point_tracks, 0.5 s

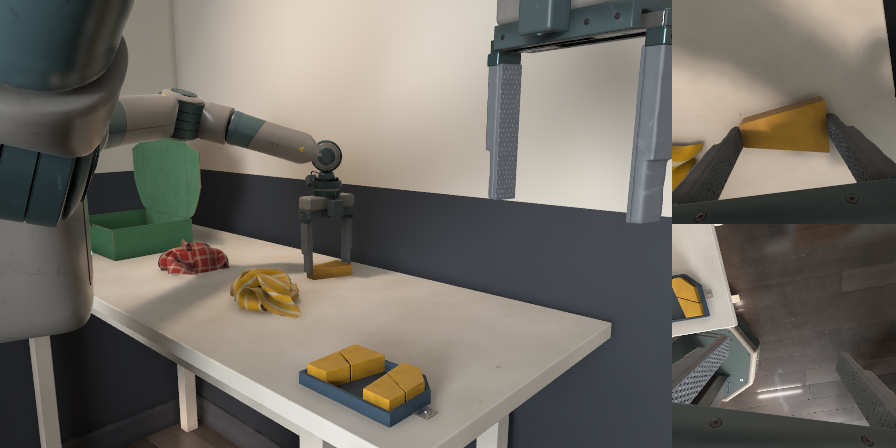R 185 -24 451, 0 98 18, 46 16 -88, 128. L -20 96 1329, 1 98 18, 81 -11 58, 98. Base. Camera 1164, -1 -98 -18
0: (573.5, 39.2, 0.429)
1: (497.8, 184.4, 0.516)
2: (649.4, 205.5, 0.386)
10: (326.0, 213.7, 1.307)
11: (346.2, 259.5, 1.363)
12: (305.9, 267.2, 1.294)
base: (0.000, 0.000, 0.000)

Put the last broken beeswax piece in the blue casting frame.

0: (573.7, 39.4, 0.429)
1: (497.8, 184.5, 0.516)
2: (649.4, 205.8, 0.387)
10: (326.8, 193.3, 1.279)
11: (348.1, 241.7, 1.327)
12: (305.5, 246.9, 1.274)
